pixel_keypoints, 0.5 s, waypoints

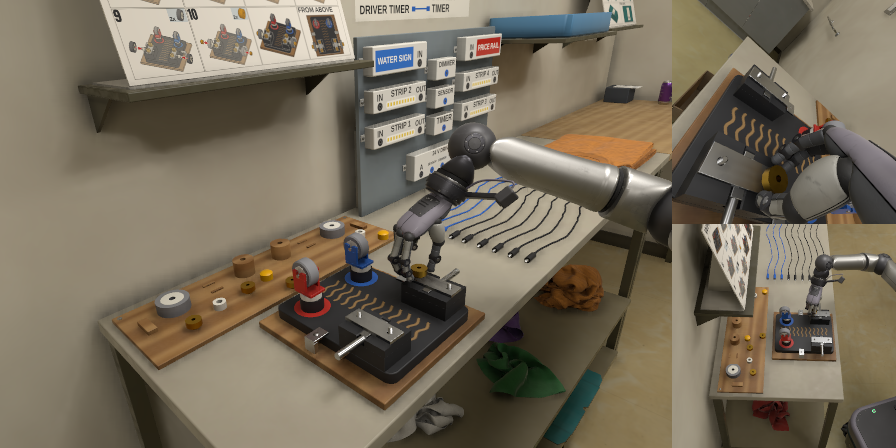R 129 70 699, 6 91 41, -92 21 -32, 29, tips 12 19 104, 20 60 106, 5 60 106, -8 34 56. Base. Camera 426, -5 -91 -40

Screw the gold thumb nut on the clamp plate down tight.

R583456499577552522585577475t500500500i500500500m500500500r500500500 B500500500
